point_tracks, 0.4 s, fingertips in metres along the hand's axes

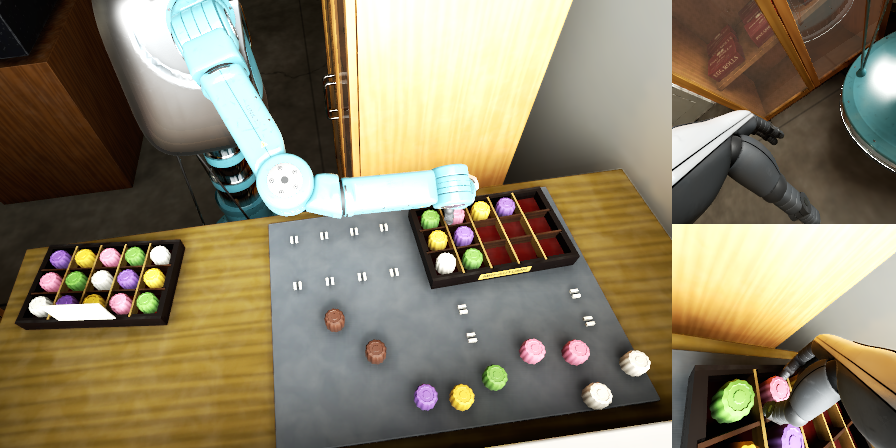R 264 -28 947, 10 58 81, 58 -69 43, 22, tips 15 20 124, 15 71 126, 7 44 67. L -379 -339 1692, -26 65 72, -91 8 -40, 96, tips 15 12 123, 21 -106 124, 4 -106 125. Base. Camera 1642, -6 -58 -81
0: (462.5, 173.2, 0.850)
1: (450.3, 216.6, 0.938)
2: (459.1, 203.7, 0.956)
3 thumb: (0.015, 0.020, 0.124)
4 index: (0.015, 0.071, 0.126)
5 middle: (0.007, 0.044, 0.067)
10: (242.0, 111.5, 1.605)
11: (223.7, 136.7, 1.668)
12: (253.3, 136.9, 1.715)
13 thumb: (0.015, 0.012, 0.123)
14 index: (0.021, -0.106, 0.124)
15 middle: (0.004, -0.106, 0.125)
base: (0.000, 0.000, 0.000)

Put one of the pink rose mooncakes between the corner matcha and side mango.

0: (464.1, 167.1, 0.836)
1: (450.8, 212.9, 0.922)
2: (461.2, 197.7, 0.943)
3 thumb: (0.015, 0.015, 0.124)
4 index: (0.015, 0.075, 0.126)
5 middle: (0.006, 0.044, 0.068)
